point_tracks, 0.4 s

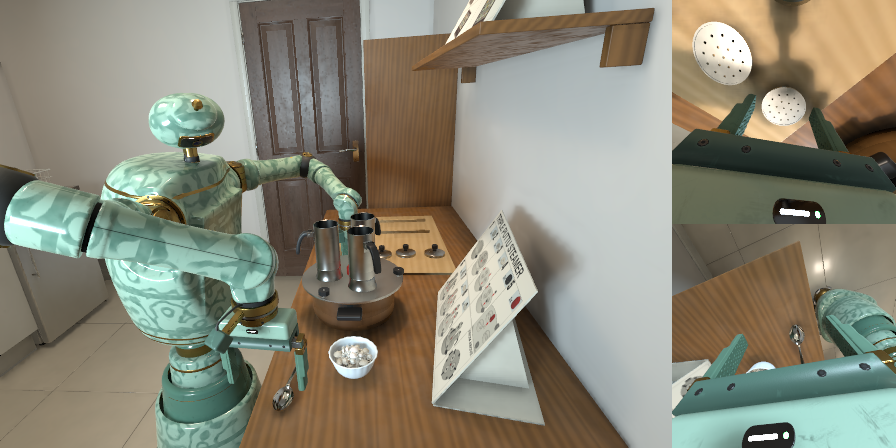R -113 251 595, 6 94 34, -98 -1 20, 110. L 49 124 1249, 5 94 33, 40 28 -87, 76. Base. Camera 1388, -6 -94 -33
0: (256.3, 313.4, 0.554)
1: (304.4, 379.8, 0.582)
2: (229.6, 372.6, 0.608)
10: (347.8, 226.4, 1.210)
11: (355.5, 264.5, 1.208)
12: (343.5, 254.2, 1.291)
base: (0.000, 0.000, 0.000)

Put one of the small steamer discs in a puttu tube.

0: (256.3, 313.4, 0.554)
1: (304.5, 379.8, 0.582)
2: (229.6, 372.6, 0.608)
10: (347.9, 227.6, 1.212)
11: (355.6, 265.7, 1.209)
12: (343.6, 255.4, 1.293)
